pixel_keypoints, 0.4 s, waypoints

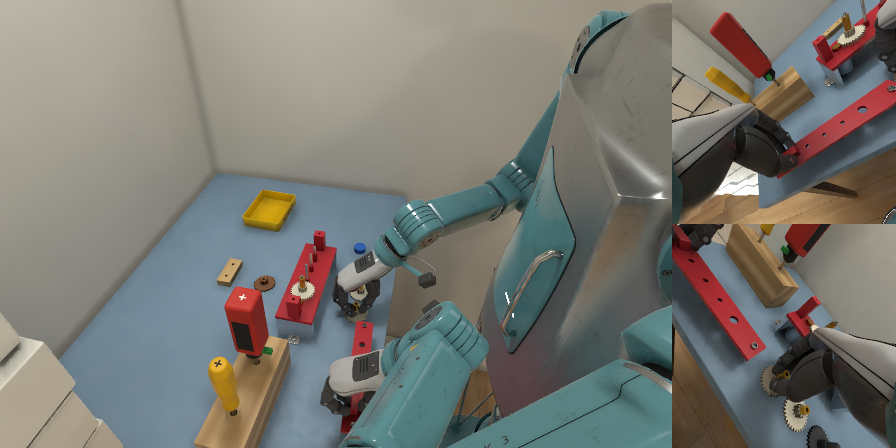R 41 168 797, 0 77 63, -100 6 -7, 5, tips 16 36 124, 23 56 125, 6 56 125. L 28 272 604, 0 78 63, 100 4 -6, 7, tips 14 -36 124, 23 -57 125, 5 -59 124. Base. Camera 657, 0 -77 -63

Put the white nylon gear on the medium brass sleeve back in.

R514484402518560411508562412t500511497i499495498m500494498 L519699500524767500510765500t503487496i498509496m500504499 B500500500
